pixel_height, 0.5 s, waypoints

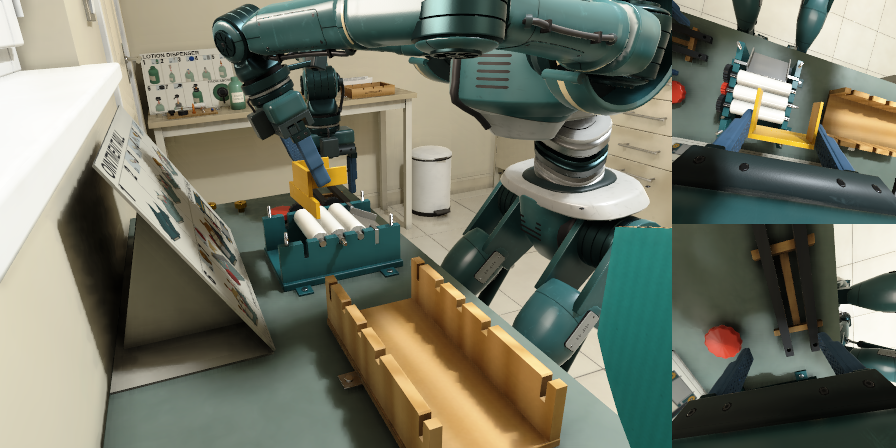R -35 325 957, 1 100 0, 95 -1 30, 91. L -49 210 713, 36 93 7, 35 -6 -93, 79. Base. Camera 384, -2 38 92, 100 6 0

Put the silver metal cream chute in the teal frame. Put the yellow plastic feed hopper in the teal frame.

R327189060500500501500 L300186138507504500490 B500500500
